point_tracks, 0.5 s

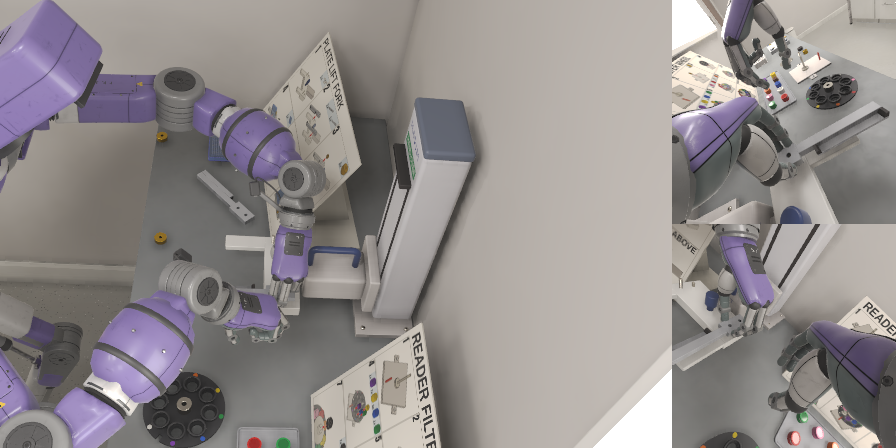R -142 187 1222, -14 64 76, 94 -15 30, 40, tips 15 19 124, 24 74 125, 6 74 125, -10 40 66. L -113 125 1352, -23 68 70, -5 -73 68, 22, tips 14 -27 124, 22 -64 125, 6 -63 125, -10 -43 56. Base. Camera 2026, 14 -64 -76
0: (255.1, 293.5, 1.131)
1: (233.6, 337.3, 1.213)
2: (268.3, 330.3, 1.231)
3: (0.015, 0.019, 0.124)
4: (0.024, 0.074, 0.125)
5: (0.006, 0.074, 0.125)
6: (-0.010, 0.040, 0.066)
10: (286.1, 248.1, 1.268)
11: (274.7, 281.2, 1.366)
12: (274.6, 298.7, 1.338)
13: (0.014, -0.027, 0.124)
14: (0.022, -0.064, 0.125)
15: (0.006, -0.063, 0.125)
16: (-0.010, -0.043, 0.056)
base: (0.000, 0.000, 0.000)

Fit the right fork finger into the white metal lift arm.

0: (255.0, 293.5, 1.131)
1: (233.6, 337.3, 1.213)
2: (268.2, 330.3, 1.231)
10: (285.2, 254.6, 1.282)
11: (273.9, 289.9, 1.375)
12: (273.8, 301.3, 1.357)
13: (0.018, -0.064, 0.108)
14: (0.021, -0.045, 0.118)
15: (0.005, -0.046, 0.117)
16: (-0.010, -0.042, 0.056)
